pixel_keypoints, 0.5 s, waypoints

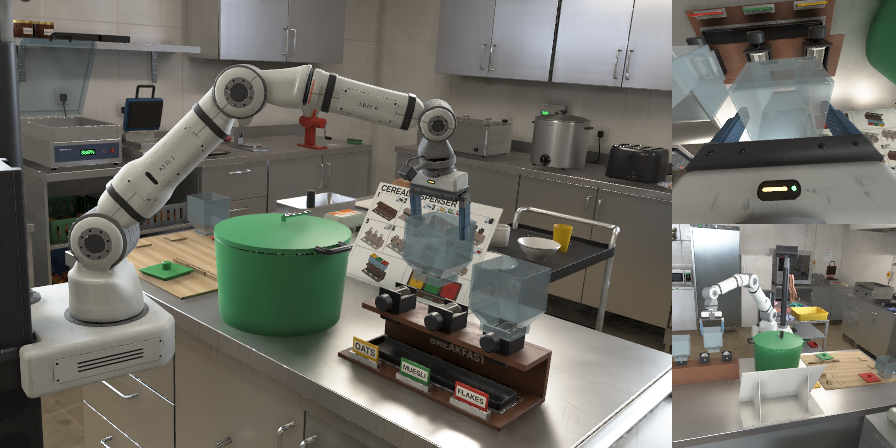R 212 7 1390, 9 92 39, -73 -21 66, 104. Base. Camera 641, 5 -97 -25

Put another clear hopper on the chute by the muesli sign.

R606427484633520487586502483 B500500500
